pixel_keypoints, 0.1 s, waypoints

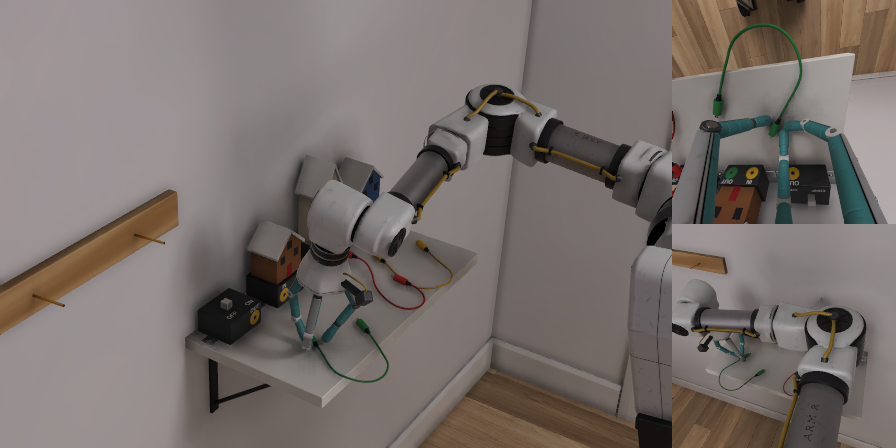R -44 189 1845, -16 71 68, -94 10 -33, 15, tips 0 -29 199, 6 3 200, -6 3 200. Base. Camera 1095, 3 -87 -49

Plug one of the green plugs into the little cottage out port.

R485601501481671501464676502t500500500i499500500m500500500 B500500500
